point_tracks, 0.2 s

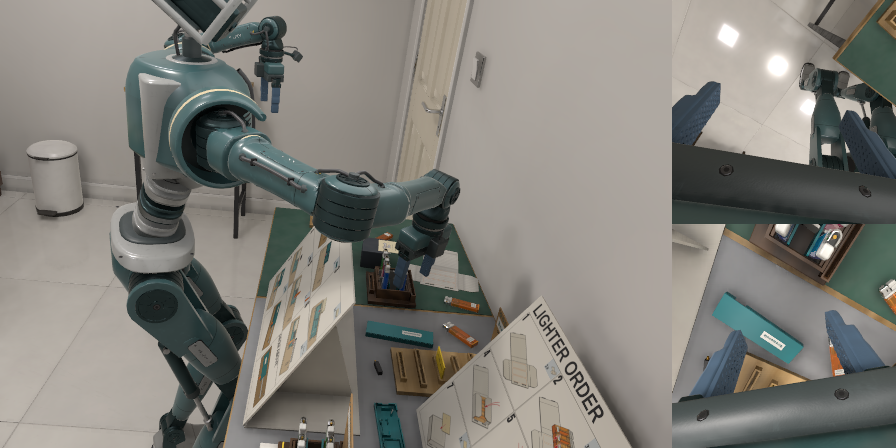R 159 107 1121, -17 83 52, 75 -23 62, 73. L -196 -357 1577, -11 88 46, 36 46 -81, 110. Base. Camera 708, 11 -88 -46
0: (426.4, 226.7, 1.058)
1: (396.2, 281.2, 1.092)
2: (425.8, 268.1, 1.149)
10: (270.4, 59.9, 1.523)
11: (274.2, 108.0, 1.525)
12: (262.8, 95.7, 1.630)
base: (0.000, 0.000, 0.000)

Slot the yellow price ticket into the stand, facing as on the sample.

0: (434.1, 235.9, 1.034)
1: (404.1, 292.6, 1.063)
2: (428.6, 275.8, 1.129)
10: (270.5, 60.0, 1.523)
11: (274.3, 108.1, 1.525)
12: (262.8, 95.8, 1.630)
